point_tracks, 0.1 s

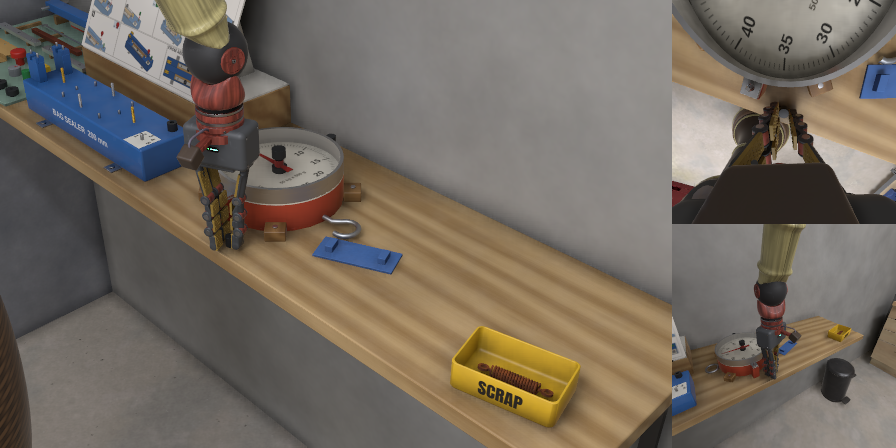R -155 14 1257, -1 84 55, 94 20 -29, 14. Camera 723, 0 -84 -55
0: (222.3, 159.4, 1.191)
1: (216.8, 230.0, 1.262)
2: (238.2, 234.8, 1.252)

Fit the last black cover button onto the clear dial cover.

0: (222.1, 153.6, 1.186)
1: (221.0, 225.8, 1.254)
2: (233.8, 228.7, 1.248)
